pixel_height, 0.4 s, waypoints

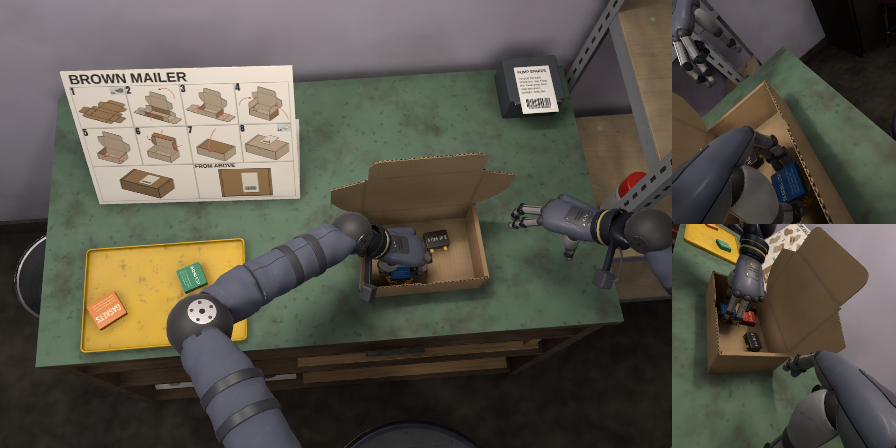R 389 1143 413, -7 100 5, -82 -9 56, 96, tips 15 -12 123, 24 105 124, 7 106 125, -10 40 66, -21 39 60. L 134 1239 380, 0 100 0, -100 0 -9, 41, tips 15 -17 125, 24 -72 126, 6 -74 125, -10 -43 56, -22 -42 51. Base. Camera 1266, 0 93 36, 100 0 0

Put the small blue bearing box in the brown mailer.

R541237123500500500499t500501500i500500500m500500500r500500500l500500501 L400269027499499500506t500501500i500494500m500496500r500502507l500502505 B500500500
